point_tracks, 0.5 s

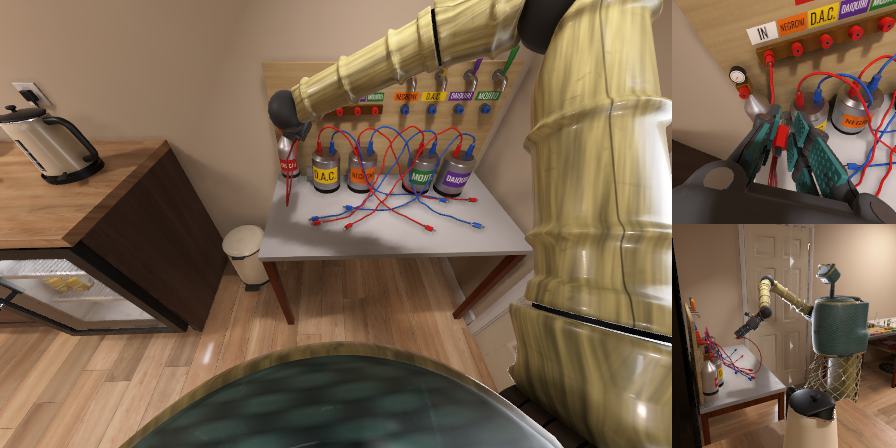R -117 -312 752, -1 -21 98, 87 48 11, 19. Base. Camera 686, 0 -69 -72
0: (294.0, 121.6, 0.635)
1: (294.9, 126.8, 0.750)
2: (305.3, 133.0, 0.754)
base: (0.000, 0.000, 0.000)

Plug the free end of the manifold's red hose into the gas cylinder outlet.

0: (285.8, 124.7, 0.726)
1: (280.3, 128.2, 0.833)
2: (285.4, 130.6, 0.840)
